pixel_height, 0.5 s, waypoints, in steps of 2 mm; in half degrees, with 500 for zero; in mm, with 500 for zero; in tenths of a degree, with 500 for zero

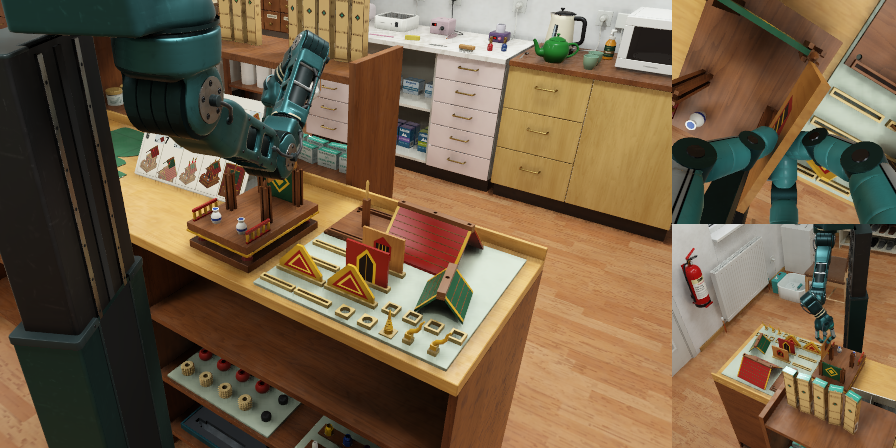R -118 509 1273, -5 100 5, 81 7 -58, 2, tips 0 -14 153, 6 4 151, -6 4 150. Base. Camera 1627, 1 50 87, 100 -2 0

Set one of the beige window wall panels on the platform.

R281146553500500500498t500514493i490493493m509494494
